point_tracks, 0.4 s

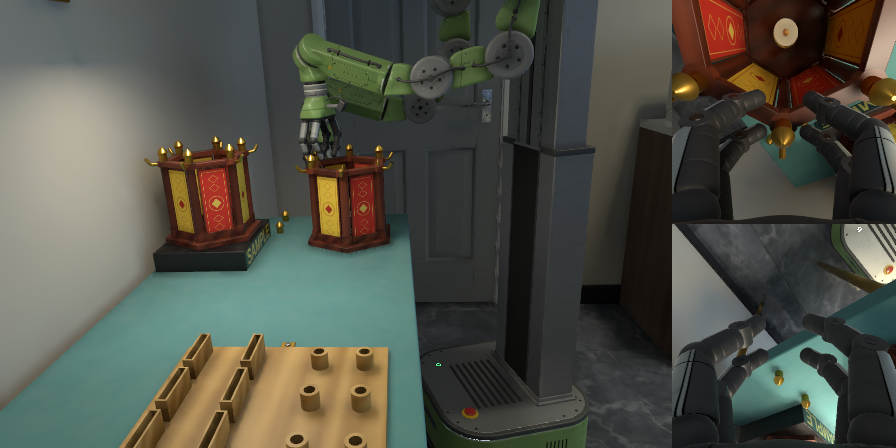R -44 -166 1624, 2 96 27, 78 15 -61, 32, tips 18 -24 147, 18 24 147, -18 23 146, -18 -24 146. L -36 -185 1342, 10 95 30, -59 30 -75, 32, tips 18 24 146, 18 -24 146, -18 -25 147, -18 24 147. Base. Camera 455, -6 -95 -31
0: (320.0, 132.7, 1.592)
1: (315.1, 170.1, 1.640)
2: (327.5, 171.5, 1.608)
3: (0.018, -0.024, 0.147)
4: (0.018, 0.024, 0.147)
5: (-0.018, 0.023, 0.146)
6: (-0.018, -0.024, 0.146)
10: (316.4, 106.4, 1.306)
11: (315.1, 154.8, 1.323)
12: (327.3, 150.9, 1.362)
13: (0.018, 0.024, 0.146)
14: (0.018, -0.024, 0.146)
15: (-0.018, -0.025, 0.147)
16: (-0.018, 0.024, 0.147)
base: (0.000, 0.000, 0.000)

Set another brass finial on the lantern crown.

0: (298.1, 147.6, 1.505)
1: (293.2, 186.6, 1.553)
2: (304.5, 188.8, 1.518)
4: (0.018, 0.024, 0.146)
5: (-0.018, 0.024, 0.146)
6: (-0.018, -0.025, 0.146)
10: (317.0, 88.6, 1.277)
11: (315.7, 138.3, 1.293)
12: (327.5, 134.8, 1.333)
14: (0.018, -0.024, 0.147)
